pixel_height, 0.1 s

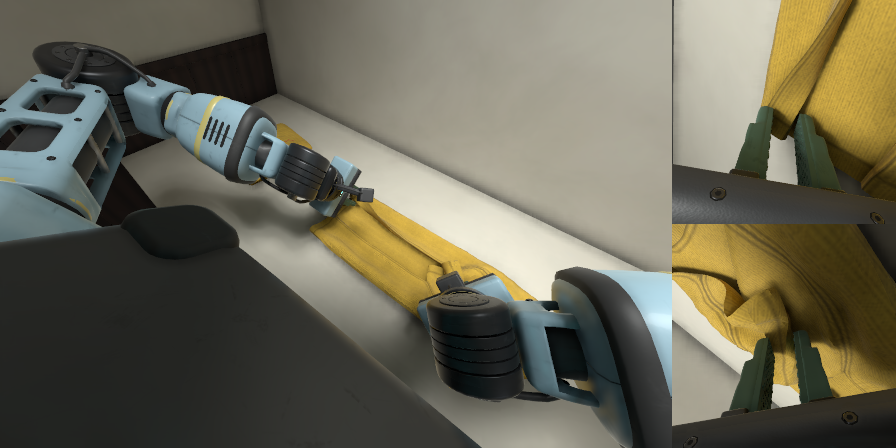R 219 387 142, 45 74 49, -79 59 -16, 20. L 42 392 377, 46 75 47, -49 66 -57, 20. Base. Head 38 53. Camera 421, 0 80 60, 100 0 0

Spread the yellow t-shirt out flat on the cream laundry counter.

R459291035500500499500 L352196030
